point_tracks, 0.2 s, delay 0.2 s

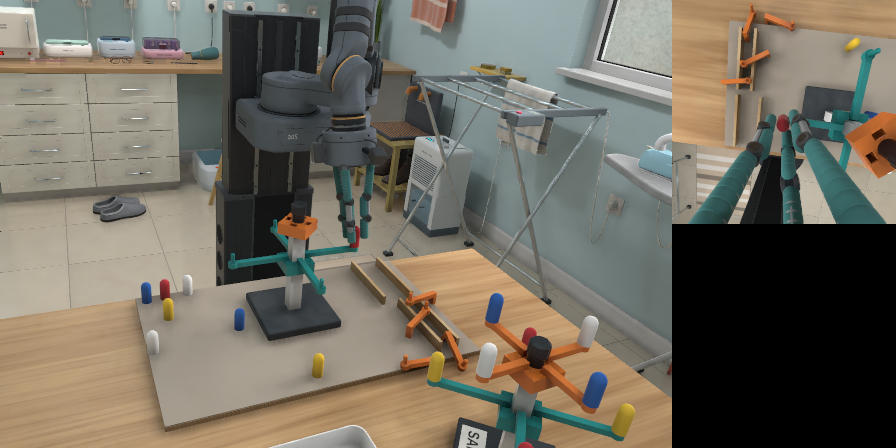R 35 17 1084, 6 96 28, -28 28 -92, 25. Base. Camera 1467, 9 -90 -43
0: (350.0, 170.5, 1.050)
1: (355.9, 228.3, 1.104)
2: (350.1, 235.2, 1.063)
base: (0.000, 0.000, 0.000)

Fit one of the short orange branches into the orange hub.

0: (350.7, 164.6, 1.046)
1: (356.9, 222.6, 1.102)
2: (350.5, 230.1, 1.056)
